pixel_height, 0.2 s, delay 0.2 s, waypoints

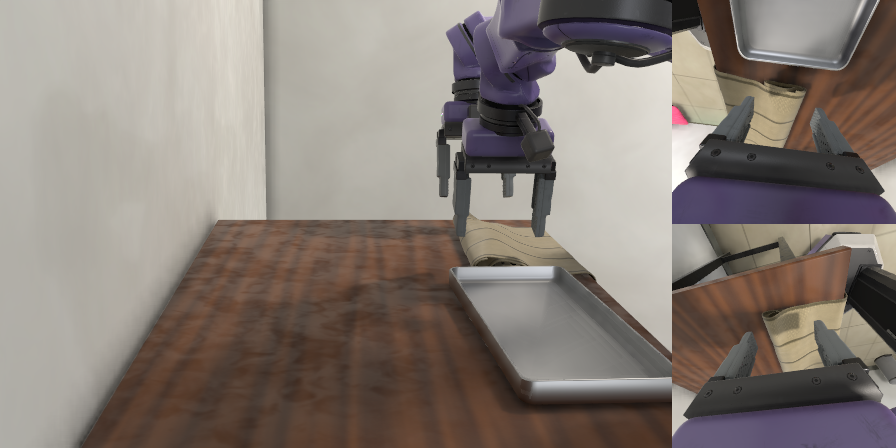R 201 220 1195, 0 97 -24, 100 0 -3, 80. L 192 219 969, 1 97 24, -100 0 3, 80. Base. Camera 280, 0 22 98, 100 0 0

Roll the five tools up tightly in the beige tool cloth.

R474204037500500499500 L497242037500500499500 B501500501
